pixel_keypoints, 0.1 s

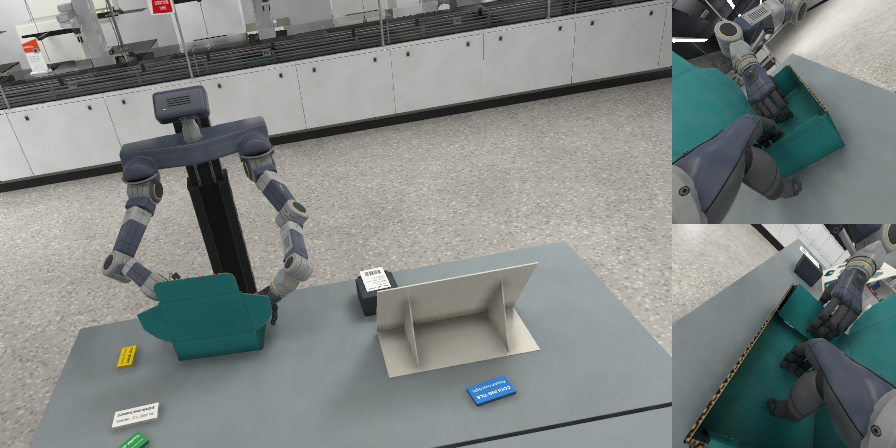R -392 341 1760, 15 87 48, 99 -14 -5, 50, tips 16 14 124, 20 79 126, 4 79 125, -12 80 122, -28 82 109. L -234 302 1730, -5 88 47, 99 0 10, 61, tips 15 -8 124, 21 -85 125, 4 -85 126, -12 -85 122, -27 -88 109. Base. Camera 1932, -14 -86 -50

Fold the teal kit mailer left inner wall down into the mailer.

R368625511365672512389667512t510499501i502500500m500500500r500500500l500500500 L420602499437647499414651502t500500500i500501500m500500500r500500500l500500500 B500500500
